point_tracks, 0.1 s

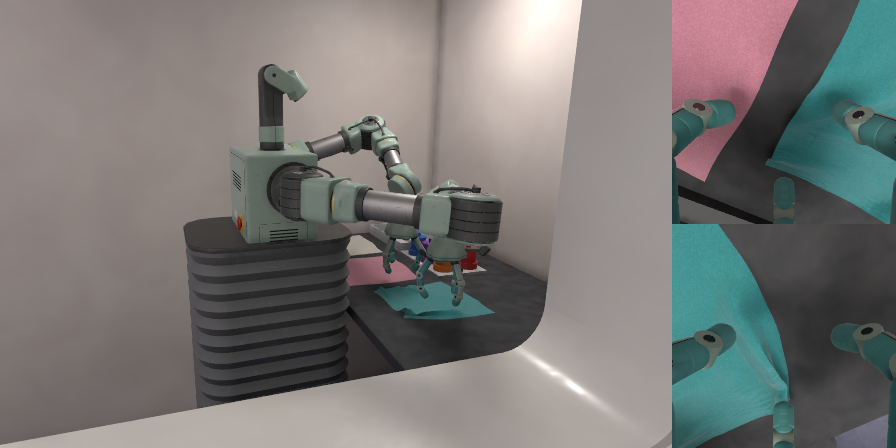R 271 173 1159, 1 98 18, -67 14 -73, 79, tips 0 -48 147, 41 24 147, -42 24 147. L 185 119 1376, -3 95 30, 97 9 -22, 80, tips 0 48 147, 41 -24 147, -41 -24 147. Base. Camera 1396, 1 -97 -24
0: (445.6, 245.7, 1.137)
1: (453.8, 287.9, 1.195)
2: (433.8, 298.0, 1.123)
3: (0.000, -0.048, 0.147)
4: (0.041, 0.024, 0.147)
5: (-0.042, 0.024, 0.147)
10: (400.6, 224.6, 1.341)
11: (414.8, 265.3, 1.365)
12: (381.0, 261.5, 1.387)
13: (0.000, 0.048, 0.147)
14: (0.041, -0.024, 0.147)
15: (-0.041, -0.024, 0.147)
base: (0.000, 0.000, 0.000)

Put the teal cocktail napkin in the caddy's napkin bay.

0: (454.7, 244.4, 1.136)
1: (462.9, 287.2, 1.192)
2: (443.4, 296.8, 1.120)
10: (406.9, 223.1, 1.344)
11: (420.6, 263.5, 1.371)
12: (386.6, 259.5, 1.391)
14: (0.042, -0.024, 0.147)
15: (-0.042, -0.024, 0.147)
